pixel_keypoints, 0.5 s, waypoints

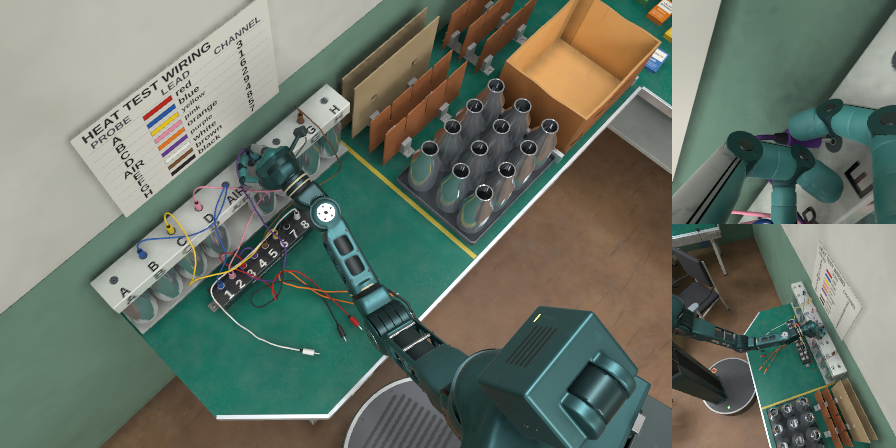R -198 -162 1404, -68 -42 60, 24 65 72, 22, tips 0 29 107, 11 6 137, -13 8 136. Base. Camera 1505, 1 -39 -92

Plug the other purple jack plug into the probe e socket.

R442422505406385508411398501t500500499i490495492m509495493 B500500501
